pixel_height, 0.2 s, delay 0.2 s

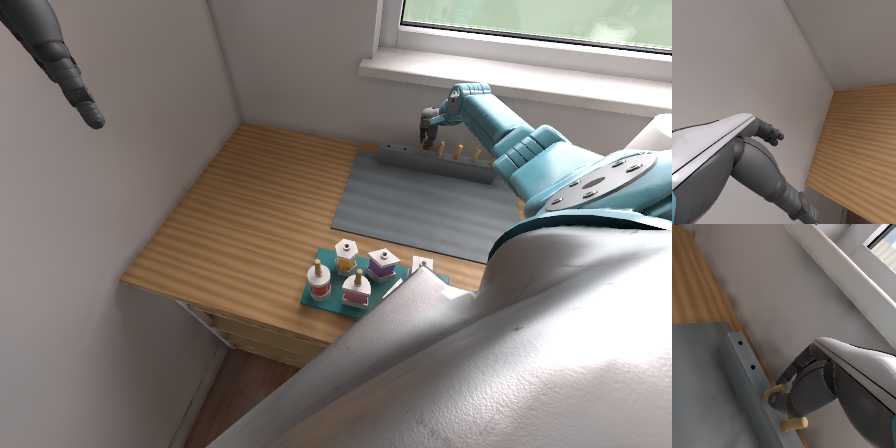R 259 552 696, 0 100 0, -14 0 99, 4, tips 15 33 124, 16 60 126, 6 44 74. L -266 162 288, 0 100 0, 64 0 -77, 96, tips 15 12 123, 21 -106 124, 4 -106 125. Base. Head -40 54. Camera 661, 0 81 59, 100 0 0

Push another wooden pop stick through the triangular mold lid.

R424139118500500500496t500502500i501494499m500500499 L075089499 B500500500 E501499
